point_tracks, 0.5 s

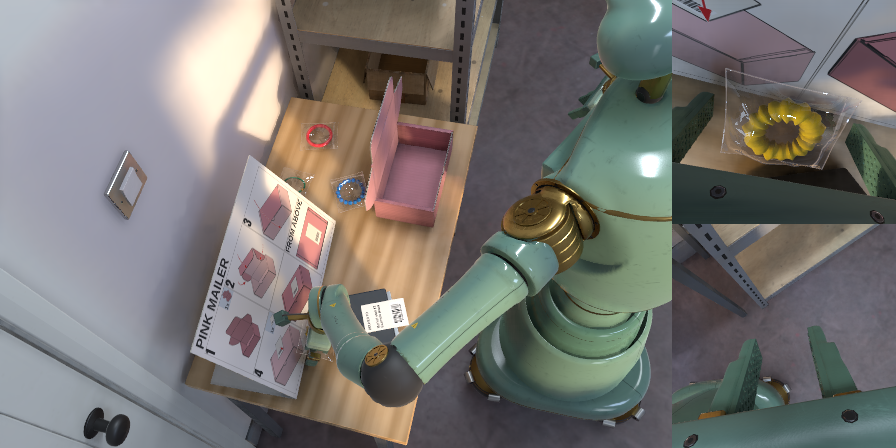R 589 -282 1630, -30 10 95, 61 -75 27, 40. L -43 236 1440, -15 40 90, 16 -89 42, 110. Base. Camera 2153, -12 -45 -88
0: (612.6, 92.2, 1.516)
1: (572.1, 114.9, 1.622)
2: (584.7, 97.6, 1.638)
10: (322.5, 318.1, 1.331)
11: (320.2, 304.9, 1.467)
12: (309.6, 363.4, 1.412)
base: (0.000, 0.000, 0.000)

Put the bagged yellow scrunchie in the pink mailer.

0: (612.6, 92.2, 1.516)
1: (572.1, 114.9, 1.622)
2: (584.8, 97.7, 1.638)
10: (322.7, 318.9, 1.336)
11: (318.9, 314.3, 1.463)
12: (311.5, 354.7, 1.425)
